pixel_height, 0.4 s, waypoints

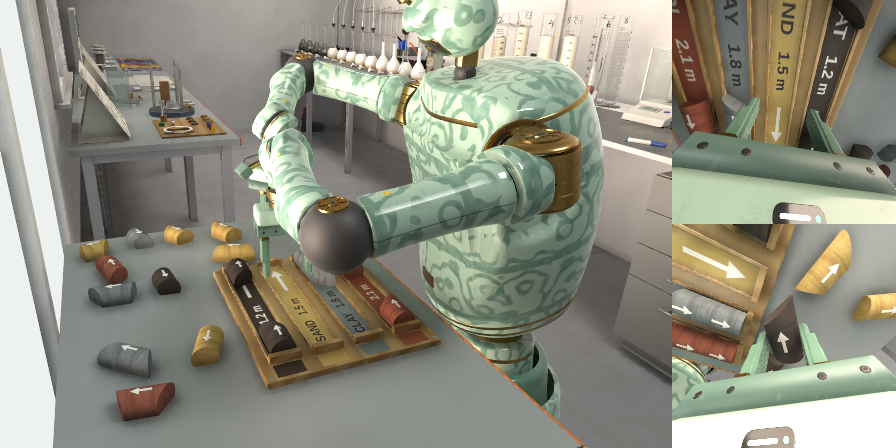R -115 443 1063, 0 100 0, -87 0 49, 41. L -77 451 871, 0 100 -1, -96 0 -29, 66. Base. Camera 526, 1 39 92, 100 -2 0

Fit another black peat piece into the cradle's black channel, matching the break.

R268232084499579500492 L260280075499510499500 B500500500
